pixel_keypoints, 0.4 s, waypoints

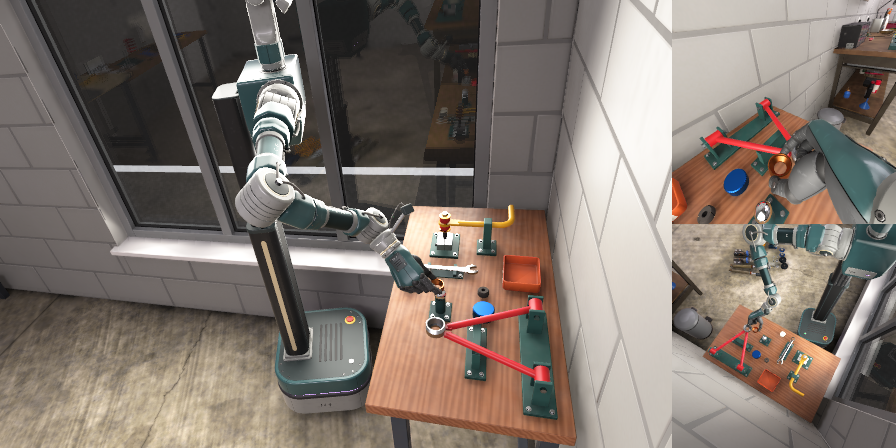R 250 153 1190, 74 50 45, 10 57 -81, 21, tips 15 21 124, 15 69 125, 6 45 63, -10 43 56, -22 42 51. Base. Camera 1010, -14 -80 -58

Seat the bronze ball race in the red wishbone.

R559567487590595482593605493t501507499i501491498m500500500r500500500l500500500 B500500500
